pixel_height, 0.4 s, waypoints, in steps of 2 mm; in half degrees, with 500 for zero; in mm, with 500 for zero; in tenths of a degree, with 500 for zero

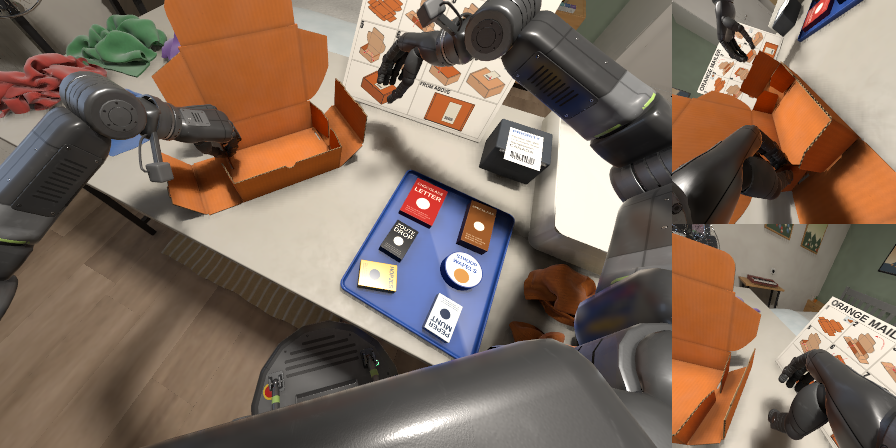R 123 317 507, -36 93 4, -25 -13 96, 40, tips 15 19 124, 21 74 126, 4 74 125, -12 75 122, -27 77 109. L -232 410 396, -13 94 31, -87 4 -49, 0, tips 15 -42 123, 18 -54 125, 5 -54 124, -12 -55 121, -28 -51 109. Base. Camera 1246, 3 88 47, 100 -4 0

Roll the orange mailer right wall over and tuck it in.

R364105436499494502499t500500500i501500500m500499500r500500500l500500500 L226155414499500500500t505474487i501520491m500508496r500502499l500500500
